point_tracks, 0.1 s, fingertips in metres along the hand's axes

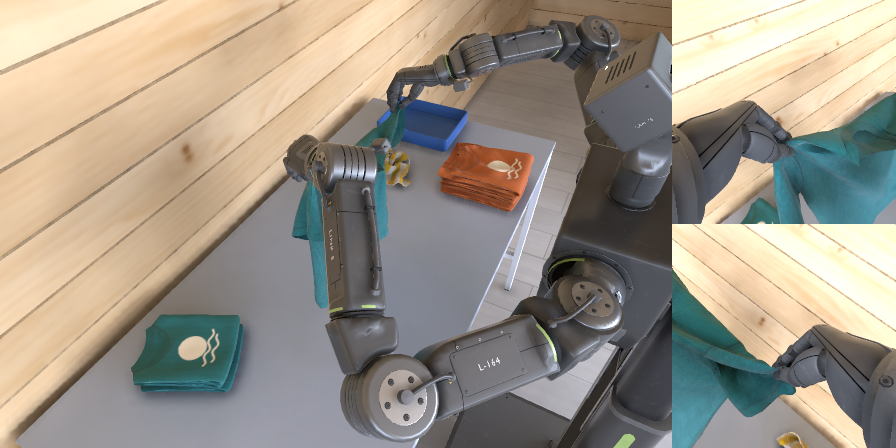R 131 -259 1075, -40 69 60, -88 -47 -5, 0, tips 11 35 105, 18 41 105, 4 43 106, -10 38 102, -24 39 92. L -35 -98 846, 4 29 95, 67 70 -25, 0, tips 11 -35 105, 19 -40 105, 3 -41 107, -11 -38 102, -24 -40 92. Base. Camera 981, -5 -73 -68
0: (421.4, 58.0, 1.002)
1: (397.9, 108.6, 1.075)
2: (390.0, 104.2, 1.074)
3 thumb: (0.011, 0.035, 0.105)
4 index: (0.018, 0.041, 0.105)
5 middle: (0.004, 0.043, 0.106)
6 ring: (-0.010, 0.038, 0.102)
7 little: (-0.024, 0.039, 0.092)
10: (308.0, 134.9, 0.731)
11: (318.5, 170.9, 0.843)
12: (310.9, 163.2, 0.848)
13 thumb: (0.011, -0.035, 0.105)
14 index: (0.019, -0.040, 0.105)
15 middle: (0.003, -0.041, 0.107)
16 ring: (-0.011, -0.038, 0.102)
17 little: (-0.024, -0.040, 0.092)
base: (0.000, 0.000, 0.000)

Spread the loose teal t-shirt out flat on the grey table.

0: (421.5, 58.6, 1.005)
1: (398.0, 109.4, 1.076)
2: (390.1, 105.1, 1.075)
3 thumb: (0.017, 0.068, 0.085)
4 index: (0.015, 0.023, 0.096)
5 middle: (0.005, 0.031, 0.100)
10: (308.6, 133.5, 0.731)
11: (319.0, 169.5, 0.843)
12: (311.3, 161.8, 0.848)
13 thumb: (0.017, -0.067, 0.086)
14 index: (0.015, -0.023, 0.096)
15 middle: (0.004, -0.029, 0.099)
17 little: (-0.023, -0.040, 0.092)
